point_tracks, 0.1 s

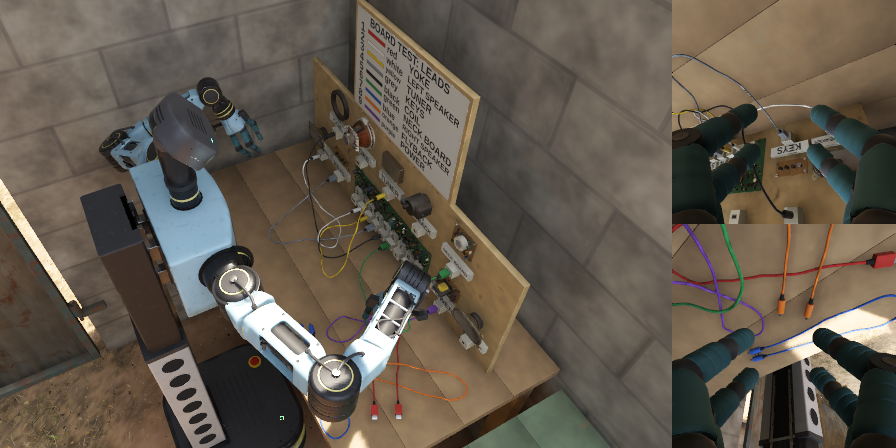R 87 252 1324, -32 59 74, -13 74 -66, 44, tips 19 -30 131, 19 30 131, -19 30 131, -19 -30 131. L -259 -249 1717, 47 60 65, 3 -75 66, 40, tips 18 28 131, 19 -28 131, -19 -28 131, -19 28 131. Base. Camera 1318, 0 -66 -75
0: (390.9, 302.7, 1.236)
1: (372.3, 315.7, 1.345)
2: (369.9, 338.5, 1.303)
3: (0.019, -0.030, 0.131)
4: (0.019, 0.030, 0.131)
5: (-0.019, 0.030, 0.131)
6: (-0.019, -0.030, 0.131)
10: (229.5, 116.1, 1.639)
11: (253.7, 137.5, 1.737)
12: (251.1, 150.0, 1.697)
13: (0.018, 0.028, 0.131)
14: (0.019, -0.028, 0.131)
15: (-0.019, -0.028, 0.131)
16: (-0.019, 0.028, 0.131)
base: (0.000, 0.000, 0.000)

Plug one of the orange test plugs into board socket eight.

0: (390.8, 303.3, 1.238)
1: (372.2, 316.1, 1.347)
2: (369.8, 338.9, 1.305)
5: (-0.019, 0.030, 0.130)
10: (229.5, 116.2, 1.640)
11: (253.7, 137.6, 1.738)
12: (251.2, 150.2, 1.698)
